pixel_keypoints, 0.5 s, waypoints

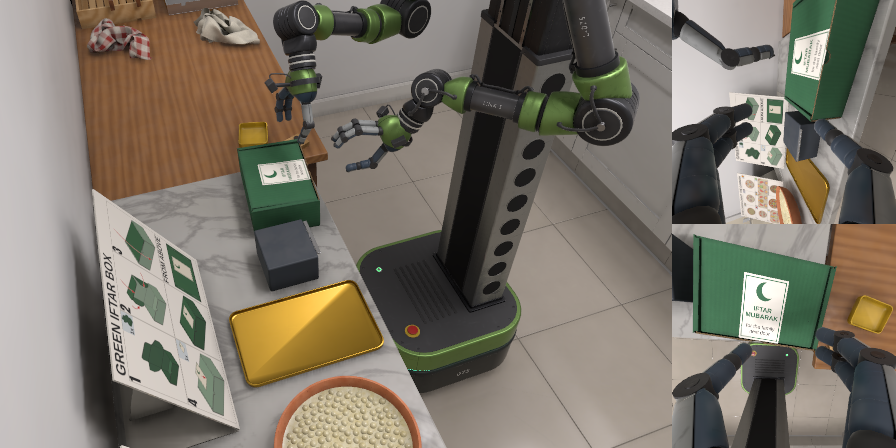R -100 -228 1389, -22 71 67, -49 -68 55, 70, tips 0 -45 145, 12 43 147, -12 43 147. L 22 -157 1334, -91 39 10, 33 60 73, 69, tips 0 43 146, 12 -42 146, -12 -42 146. Base. Camera 1837, 0 -70 -72

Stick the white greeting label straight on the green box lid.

R467272500467358499449322502t500500500i500501500m500501500 L560360497518414499504370495t500500500i500499500m500499500 B500500500
